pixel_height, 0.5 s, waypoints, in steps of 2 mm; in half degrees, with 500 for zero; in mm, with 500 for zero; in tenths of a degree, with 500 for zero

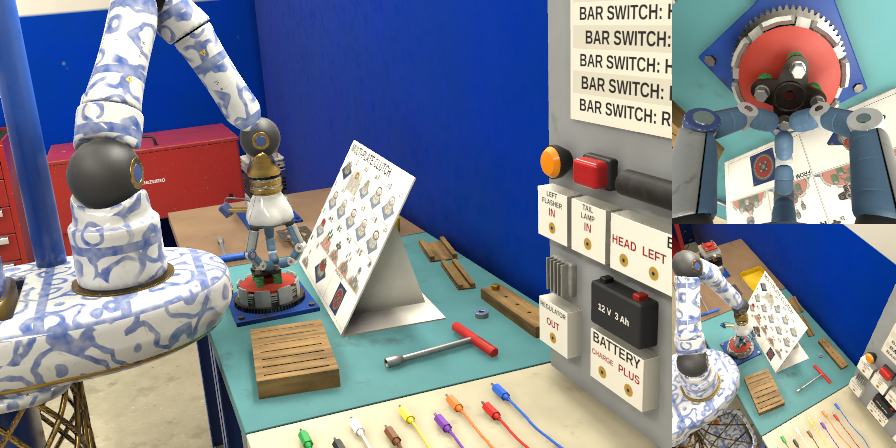R -157 474 1366, 1 100 0, 74 -1 68, 13, tips 0 -15 133, 12 7 132, -12 7 132. Base. Camera 1355, -2 28 96, 100 9 0

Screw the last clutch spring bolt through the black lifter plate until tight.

R276266441499379500501t500500500i500500500m500500500 B500500500
